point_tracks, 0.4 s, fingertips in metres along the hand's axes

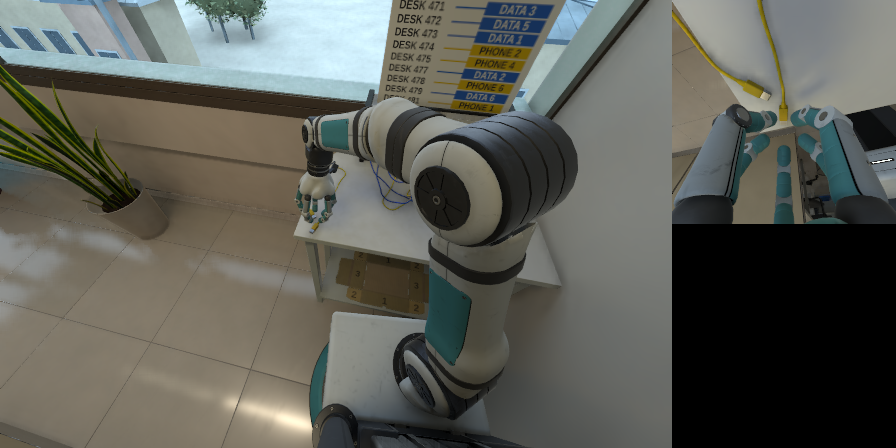R -64 -32 700, -11 73 68, 12 68 -72, 38, tips 0 -27 147, 26 -9 147, 16 21 147, -16 22 147, -26 -8 147. Base. Camera 616, 0 -59 -81
0: (316.5, 179.9, 0.619)
1: (314.1, 207.1, 0.721)
2: (315.2, 219.1, 0.679)
3 thumb: (0.000, -0.027, 0.147)
4 index: (0.026, -0.009, 0.147)
5 middle: (0.016, 0.021, 0.147)
6 ring: (-0.016, 0.022, 0.147)
7 little: (-0.026, -0.008, 0.147)
base: (0.000, 0.000, 0.000)

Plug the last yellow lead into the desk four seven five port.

0: (317.3, 186.0, 0.633)
1: (315.0, 212.8, 0.731)
2: (315.1, 222.5, 0.698)
3 thumb: (0.000, -0.022, 0.145)
4 index: (0.019, -0.006, 0.144)
5 middle: (0.011, 0.015, 0.144)
6 ring: (-0.011, 0.015, 0.144)
7 little: (-0.019, -0.006, 0.144)
